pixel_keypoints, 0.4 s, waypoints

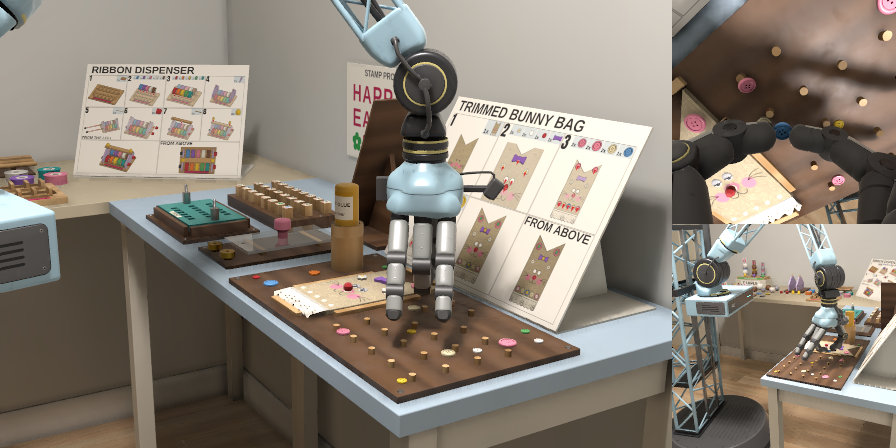R 120 85 1182, 2 97 24, -16 24 -96, 11, tips 0 -19 157, 30 120 161, 0 15 160, -30 117 163. Base. Camera 426, 0 -97 -26

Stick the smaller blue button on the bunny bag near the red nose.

R519456530522576526517584531t500501500i500500500m500500500r500500500 B500500500
